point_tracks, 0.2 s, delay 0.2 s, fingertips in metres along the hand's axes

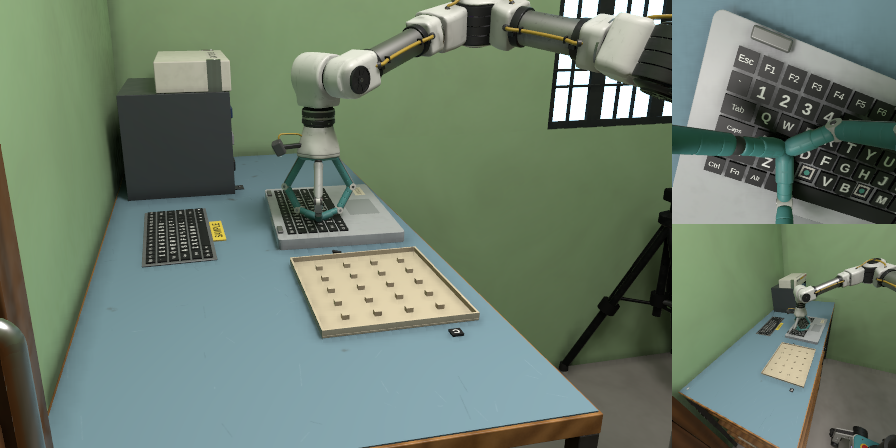R -33 14 1230, -1 95 32, -2 -32 95, 0, tips 0 -5 166, 6 4 167, -5 3 167. Base. Camera 415, 0 -95 -33
0: (317.6, 168.8, 1.192)
1: (317.8, 232.0, 1.221)
2: (317.9, 228.6, 1.240)
3 thumb: (0.000, -0.005, 0.166)
4 index: (0.006, 0.004, 0.167)
5 middle: (-0.005, 0.003, 0.167)
base: (0.000, 0.000, 0.000)

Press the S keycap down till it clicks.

0: (318.4, 175.2, 1.198)
1: (318.7, 238.0, 1.227)
2: (319.0, 234.4, 1.246)
3 thumb: (0.000, -0.001, 0.165)
4 index: (0.001, 0.001, 0.165)
5 middle: (0.000, 0.000, 0.165)
